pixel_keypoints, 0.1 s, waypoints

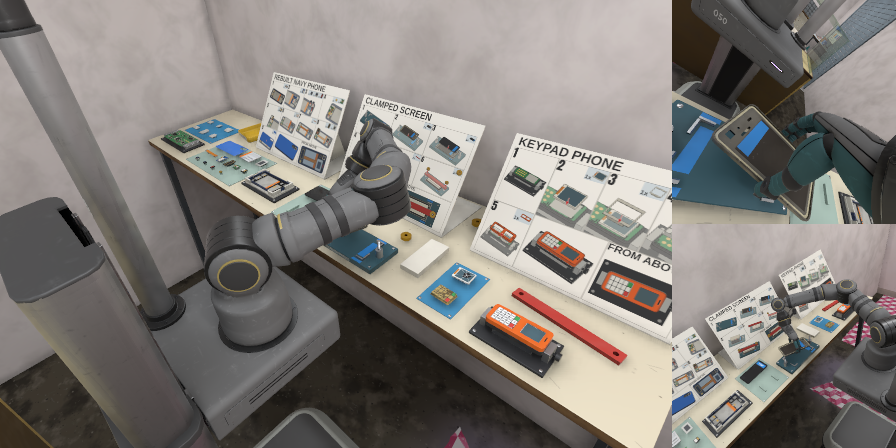R 19 -27 1033, 9 79 61, -92 29 -25, 67, tips 13 -1 105, 20 79 106, 5 79 105. Base. Camera 680, -9 -80 -59

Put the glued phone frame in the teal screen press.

R510438501523489505502507493t501517501i499491501m500492500 B500500500
